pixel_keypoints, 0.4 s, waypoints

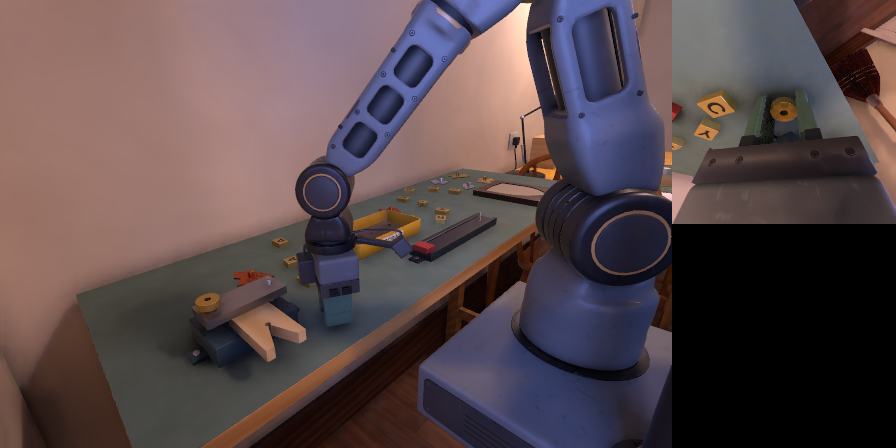R -2 126 518, 6 94 35, 23 33 -92, 29. Base. Camera 316, -5 -94 -35

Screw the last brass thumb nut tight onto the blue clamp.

R491483477491591466502607493 B500500500
